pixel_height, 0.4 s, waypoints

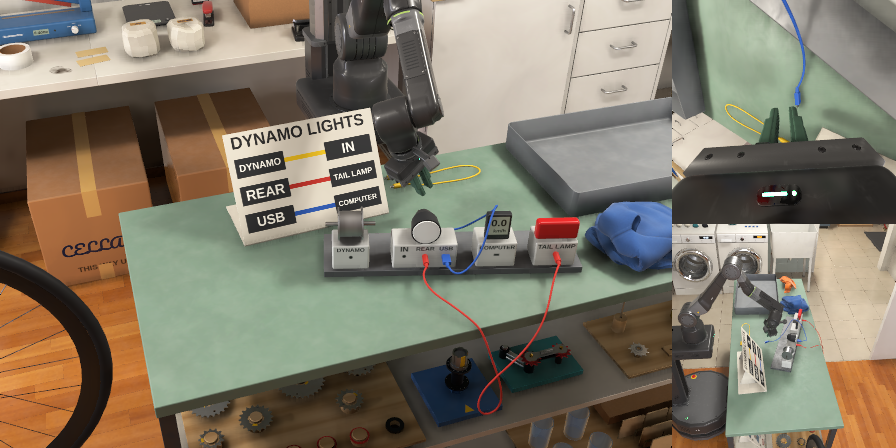R 184 951 1457, 35 90 28, -69 44 -57, 14. Base. Camera 1041, -1 59 81, 100 1 0

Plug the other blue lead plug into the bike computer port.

R421212020501499502500 B500500500
